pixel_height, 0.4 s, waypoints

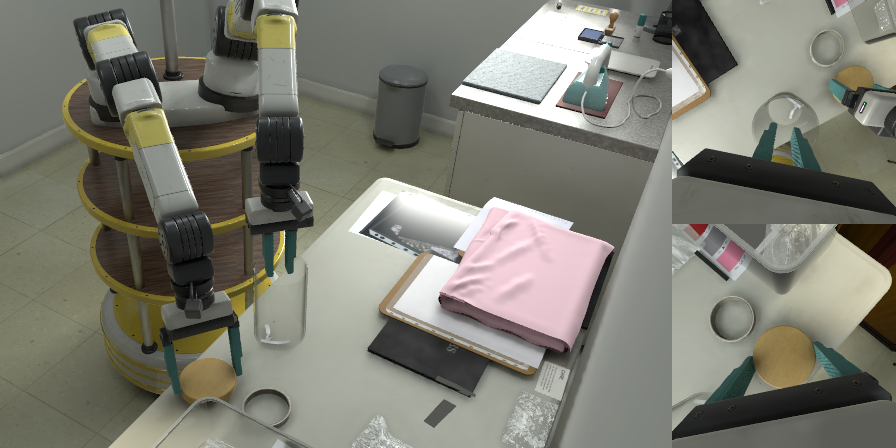R -175 907 800, 12 96 -25, -91 0 -42, 98. L -60 779 952, 1 100 0, -95 1 -31, 26. Camera 939, 3 58 81, 100 -6 0

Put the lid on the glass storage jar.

R207350088500500500490 L278243206493500498508
